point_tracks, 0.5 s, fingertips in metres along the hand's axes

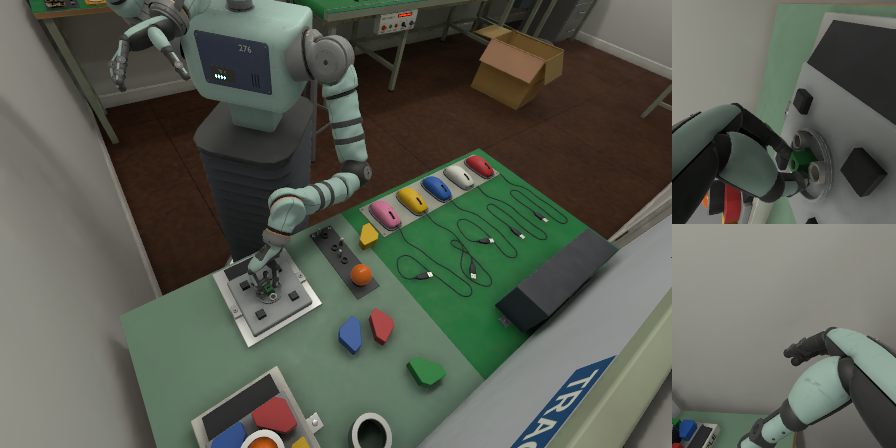R -307 -245 521, 31 95 -4, -90 28 -33, 81, tips 13 -10 103, 18 89 104, 3 90 105. L -164 153 749, 19 89 42, 81 -39 45, 10, tips 13 -23 104, 13 -54 106, 5 -37 56. Base. Camera 742, 9 -62 -78
0: (132.5, 11.5, 0.526)
1: (184.1, 73.7, 0.538)
2: (118.4, 80.8, 0.504)
3 thumb: (0.013, -0.010, 0.103)
4 index: (0.018, 0.089, 0.104)
5 middle: (0.003, 0.090, 0.105)
10: (252.2, 243.9, 0.698)
11: (272.8, 283.5, 0.755)
12: (261.8, 289.3, 0.742)
13 thumb: (0.013, -0.023, 0.104)
14 index: (0.013, -0.054, 0.106)
15 middle: (0.005, -0.037, 0.056)
base: (0.000, 0.000, 0.000)

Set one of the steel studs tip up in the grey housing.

0: (132.2, 11.6, 0.526)
1: (183.9, 73.8, 0.537)
2: (118.1, 80.9, 0.504)
10: (277.5, 224.4, 0.702)
11: (293.7, 267.0, 0.756)
12: (281.0, 271.5, 0.745)
13 thumb: (0.012, -0.021, 0.104)
14 index: (0.013, -0.057, 0.106)
15 middle: (0.005, -0.037, 0.062)
